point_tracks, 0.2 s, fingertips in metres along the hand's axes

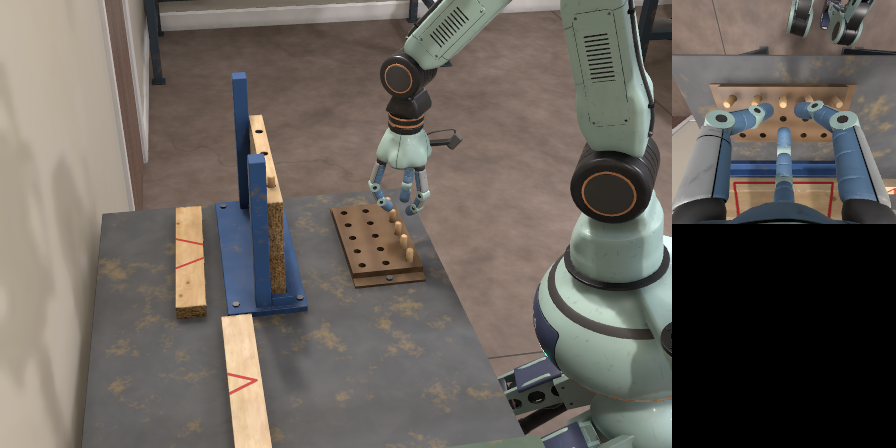R 116 -39 1479, -1 83 56, -33 52 -78, 29, tips 0 -22 146, 19 11 147, -19 11 147. Base. Camera 876, 1 -83 -56
0: (403.6, 141.6, 1.413)
1: (403.8, 194.5, 1.498)
2: (396.4, 208.2, 1.460)
3 thumb: (0.000, -0.022, 0.146)
4 index: (0.019, 0.011, 0.147)
5 middle: (-0.019, 0.011, 0.147)
base: (0.000, 0.000, 0.000)

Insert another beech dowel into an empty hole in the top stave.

0: (402.5, 148.8, 1.420)
1: (402.2, 201.0, 1.506)
2: (394.7, 214.8, 1.468)
4 index: (0.019, 0.011, 0.146)
5 middle: (-0.019, 0.011, 0.146)
